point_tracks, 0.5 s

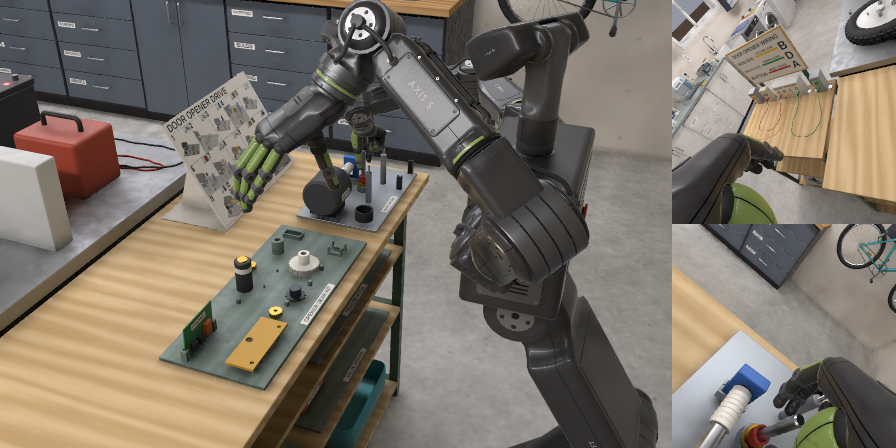R 72 -168 1925, 0 86 51, 34 -48 81, 35, tips 14 22 124, 24 72 125, 6 72 125, -10 41 65, -22 40 58. L -60 -45 924, 1 86 50, 95 -16 25, 96, tips 15 12 123, 21 -106 124, 4 -106 125, -13 -107 122, -28 -104 102. Base. Camera 939, -1 -86 -51
0: (362.6, 117.7, 1.864)
1: (358.7, 164.2, 1.903)
2: (365.1, 155.7, 1.947)
3: (0.014, 0.022, 0.124)
4: (0.024, 0.072, 0.125)
5: (0.006, 0.072, 0.125)
6: (-0.010, 0.041, 0.065)
7: (-0.022, 0.040, 0.058)
10: (283.8, 98.1, 0.863)
11: (331.5, 180.9, 0.938)
12: (243.2, 194.2, 0.909)
13: (0.015, 0.012, 0.123)
14: (0.021, -0.106, 0.124)
15: (0.004, -0.106, 0.125)
16: (-0.013, -0.107, 0.122)
17: (-0.028, -0.104, 0.102)
base: (0.000, 0.000, 0.000)

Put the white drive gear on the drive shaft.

0: (356.0, 99.8, 1.784)
1: (352.9, 148.8, 1.822)
2: (357.8, 140.1, 1.868)
3: (0.015, 0.022, 0.124)
7: (-0.021, 0.039, 0.059)
10: (284.3, 97.8, 0.863)
11: (332.0, 180.6, 0.939)
12: (243.7, 193.9, 0.909)
